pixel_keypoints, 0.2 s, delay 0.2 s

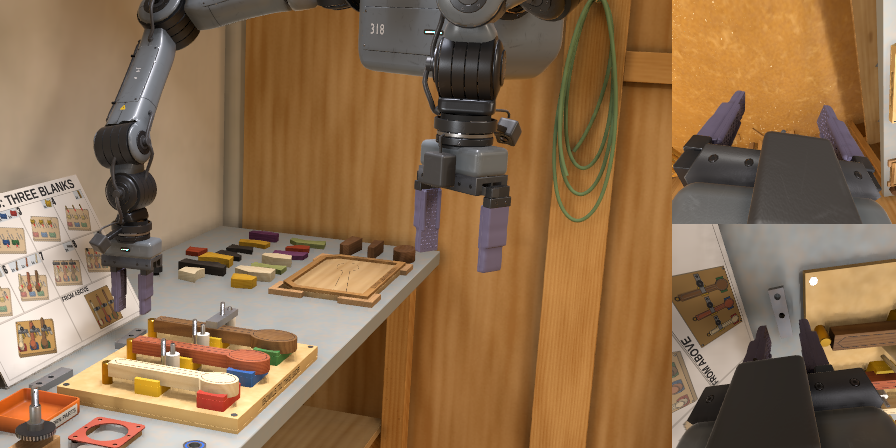R -363 144 1725, -3 98 21, 97 9 -24, 38. L 138 30 1106, -4 98 21, -59 -20 78, 94. Base. Camera 1456, 4 -98 -22

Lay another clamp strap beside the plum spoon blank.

R295532502280627502310632502 L626383500 B500500500
